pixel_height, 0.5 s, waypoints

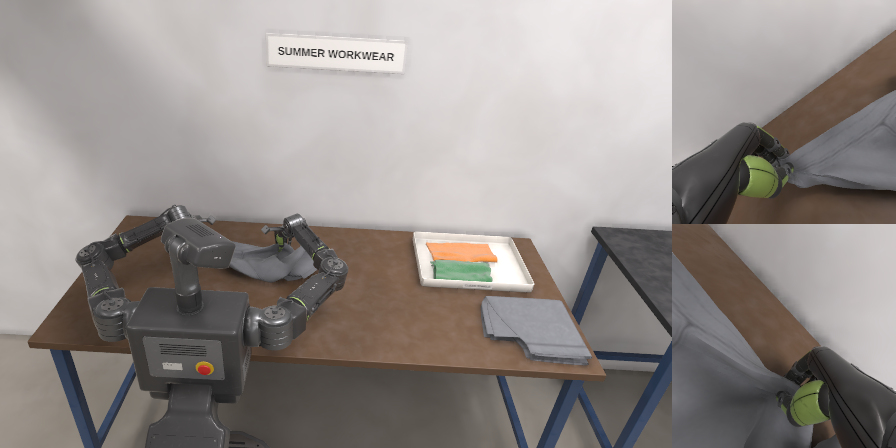R -174 1131 1641, -8 100 5, -35 -7 94, 0, tips 15 46 121, 16 61 125, 3 58 124, -13 55 121, -28 56 109. L -472 1044 1566, 0 99 17, 2 17 -99, 0, tips 20 -50 120, 22 -60 127, 4 -50 123, -12 -50 121, -27 -52 110. Base. Camera 1154, 2 52 85, 100 -5 0

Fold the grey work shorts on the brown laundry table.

R280242059500501500500t506527484i503477491m501491496r500500500l500501500 L199232133501500499500t500473483i498528488m500505498r500500500l500500500 B500500500
